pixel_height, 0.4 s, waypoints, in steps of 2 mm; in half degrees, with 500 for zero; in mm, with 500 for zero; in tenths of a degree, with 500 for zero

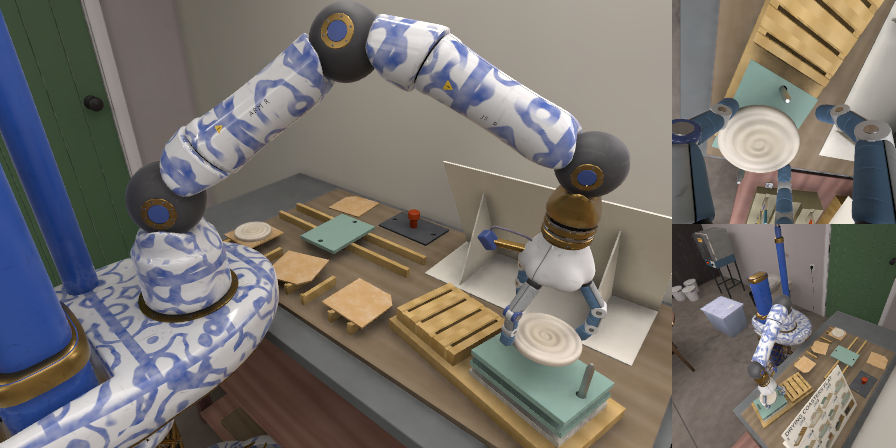R 278 432 495, -1 99 13, 84 -6 54, 97, tips 0 -63 147, 41 24 147, -51 30 146. Base. Camera 1360, -2 47 88, 100 4 0

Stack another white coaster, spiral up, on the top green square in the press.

R533336446500500499486t501506500i500500500m506492500 B500500500
